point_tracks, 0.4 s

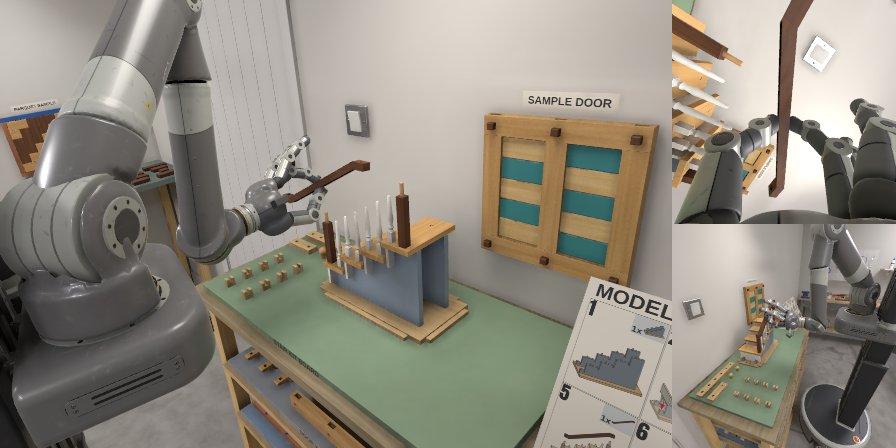R -46 -82 984, 68 -39 62, -45 -89 -6, 6, tips 0 -16 175, 30 95 176, 0 13 177, -30 94 176. Base. Camera 647, -11 -91 -41
0: (271.7, 205.5, 0.909)
1: (316.6, 190.5, 0.984)
2: (311.3, 180.0, 0.983)
3: (0.000, -0.016, 0.175)
4: (0.030, 0.095, 0.176)
5: (0.000, 0.013, 0.177)
6: (-0.030, 0.094, 0.176)
base: (0.000, 0.000, 0.000)

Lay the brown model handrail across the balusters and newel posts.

0: (307.8, 218.7, 0.890)
1: (349.9, 195.4, 0.958)
2: (344.9, 187.4, 0.956)
3: (0.000, 0.010, 0.161)
5: (0.000, -0.029, 0.151)
